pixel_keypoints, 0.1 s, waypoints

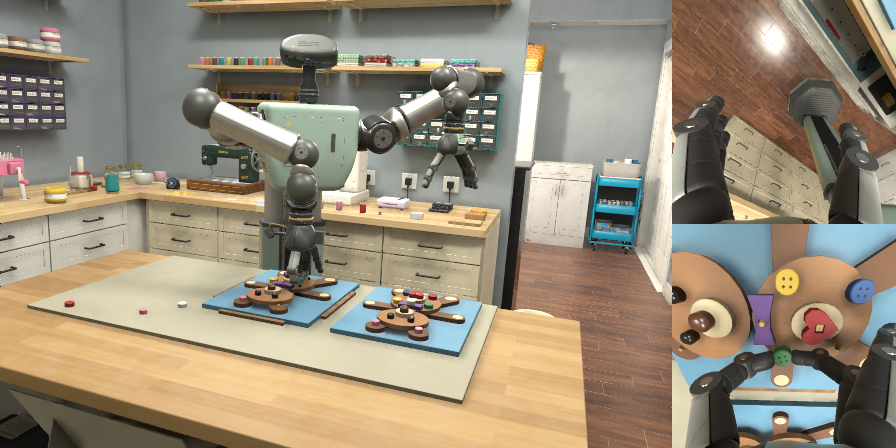R -89 142 1385, -3 98 19, 26 -17 95, 15, tips 0 -18 128, 23 101 130, 0 14 130, -23 99 132. L 334 -121 1671, -4 98 20, -95 2 -31, 126, tips 0 76 145, 23 -74 147, 0 -74 147, -23 -74 147. Base. Camera 1324, 4 -98 -19

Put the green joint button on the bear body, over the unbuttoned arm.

R465516501463589505465585496t500509496i500502498m500487492r500503497 L615376500589437500633437500 B500500500
